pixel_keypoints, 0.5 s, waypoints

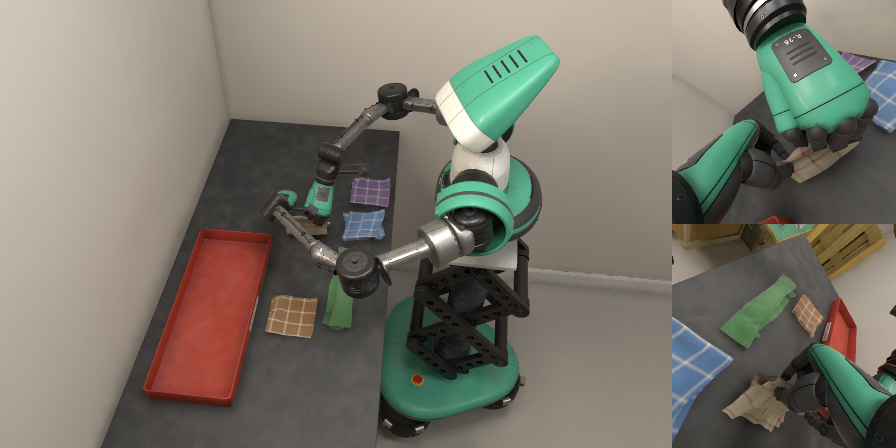R -51 -11 1768, -21 50 84, -12 84 -53, 0, tips 15 39 124, 16 56 125, 7 44 65, -10 42 57, -21 42 52. L -135 -20 1773, 2 57 82, -12 82 -56, 0, tips 15 -39 124, 17 -55 125, 7 -45 63, -10 -43 56, -22 -42 51. Base. Camera 2229, 0 -68 -74

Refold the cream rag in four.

R488491499482515501481523501t501506498i501494498m500500500r500500500l500500499 L449484499452520501453511501t501487496i502511496m500500501r500500500l501501500 B500500500
